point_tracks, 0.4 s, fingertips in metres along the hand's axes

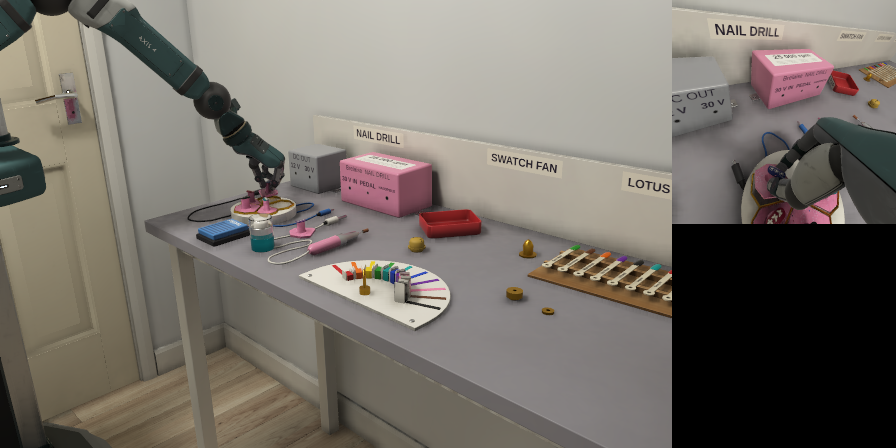R -155 -89 1489, -6 71 70, 95 25 -17, 0, tips 16 36 123, 16 57 125, 7 45 63. Base. Camera 1273, -5 -94 -34
0: (266.1, 141.5, 1.405)
1: (262.6, 182.5, 1.491)
2: (270.8, 184.6, 1.488)
3 thumb: (0.016, 0.036, 0.123)
4 index: (0.016, 0.057, 0.125)
5 middle: (0.007, 0.045, 0.063)
base: (0.000, 0.000, 0.000)

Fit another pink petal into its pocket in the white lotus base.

0: (266.8, 146.8, 1.409)
1: (263.2, 187.4, 1.496)
2: (271.5, 189.5, 1.492)
3 thumb: (0.016, 0.043, 0.121)
4 index: (0.017, 0.049, 0.122)
